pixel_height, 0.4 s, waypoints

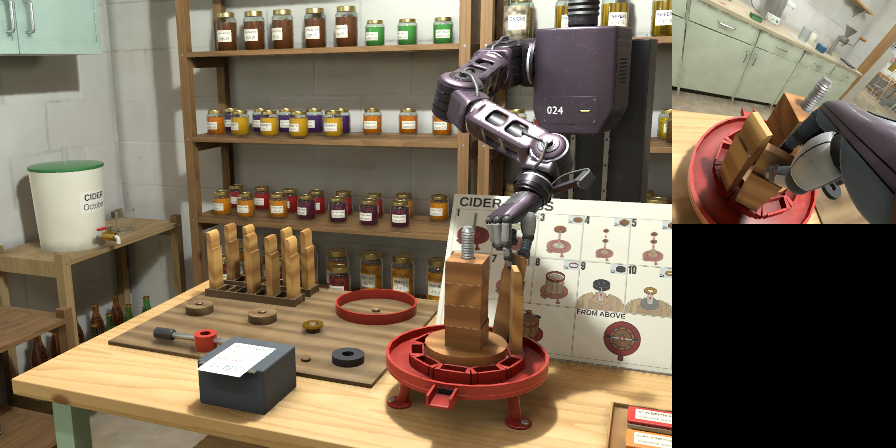R 276 313 1108, -3 96 -27, -86 -16 -48, 2, tips 13 28 105, 14 48 106, 6 38 53, -8 36 47, -18 35 43. Base. Camera 526, 0 22 98, 100 2 0

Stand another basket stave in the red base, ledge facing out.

R504265206501499487498t502513496i502489496m500500500r500500500l500499501 B500500500
